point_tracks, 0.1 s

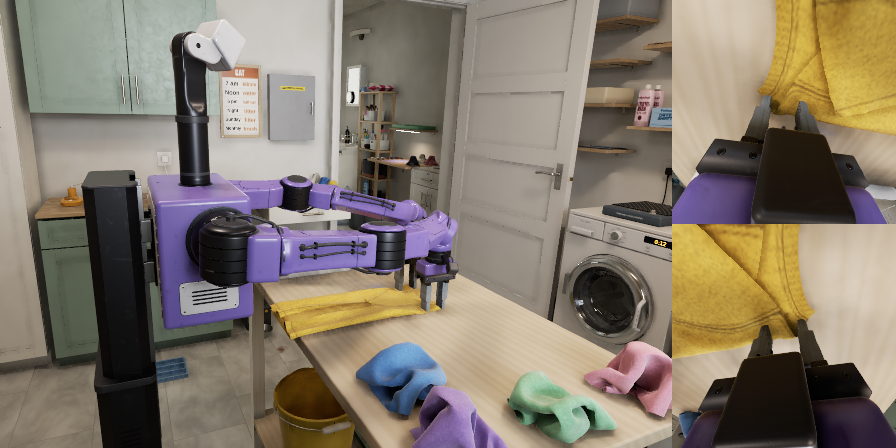R 259 214 1230, -2 97 24, 91 -8 40, 38. L 206 179 1360, -2 97 25, -92 8 -39, 37. Base. Camera 1357, 2 -97 -24
0: (435.4, 260.4, 1.200)
1: (422.9, 304.7, 1.218)
2: (440.9, 301.5, 1.241)
10: (407.2, 244.7, 1.330)
11: (396.5, 284.9, 1.349)
12: (413.0, 282.3, 1.371)
base: (0.000, 0.000, 0.000)

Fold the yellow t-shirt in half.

0: (434.9, 261.9, 1.201)
1: (422.3, 306.2, 1.218)
2: (440.4, 303.0, 1.242)
10: (406.8, 246.2, 1.331)
11: (396.0, 286.4, 1.349)
12: (412.5, 283.8, 1.372)
